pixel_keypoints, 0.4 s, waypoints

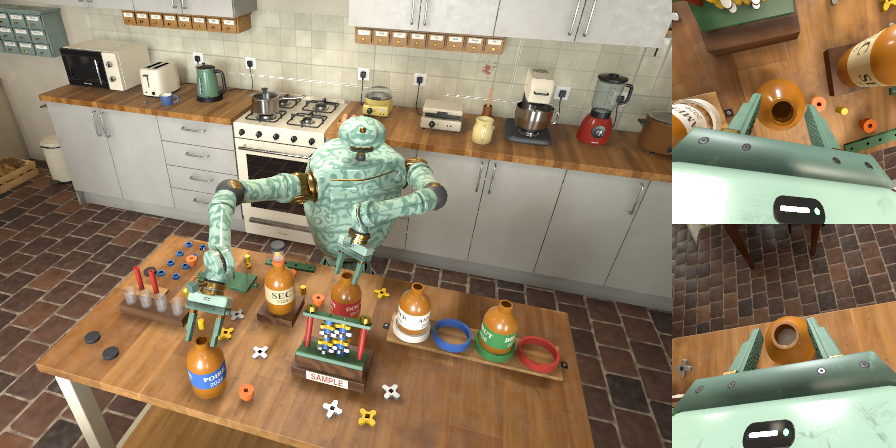R -357 306 1200, -18 97 -16, -97 -15 18, 62. L 33 163 1438, -28 92 27, -75 -38 54, 62. Base. Camera 1106, 2 -84 -54

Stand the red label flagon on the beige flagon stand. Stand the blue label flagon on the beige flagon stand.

R377607504380678505353669504 L520527504500570504519587504 B500500500
